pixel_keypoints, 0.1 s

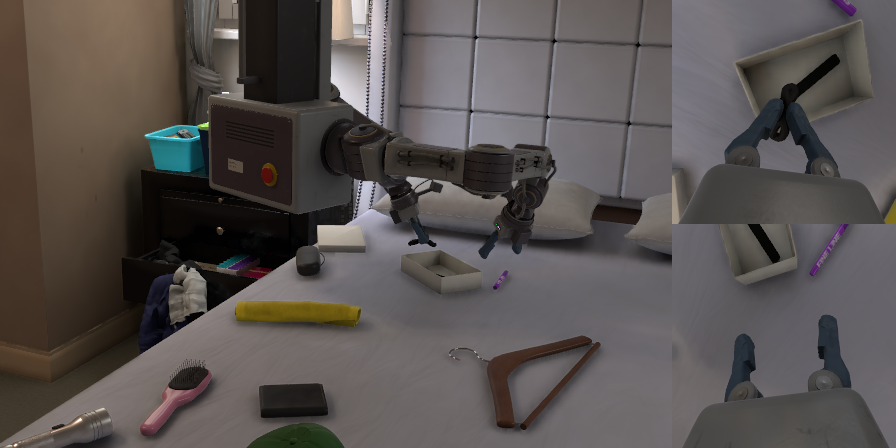R 361 57 1876, -22 71 67, 91 -10 40, 72. L 213 33 2098, 45 87 19, -12 27 -96, 3. Base. Camera 688, 2 -96 -27

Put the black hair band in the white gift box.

R682479500645541500679534500 L580462486601530482602525485 B500500500
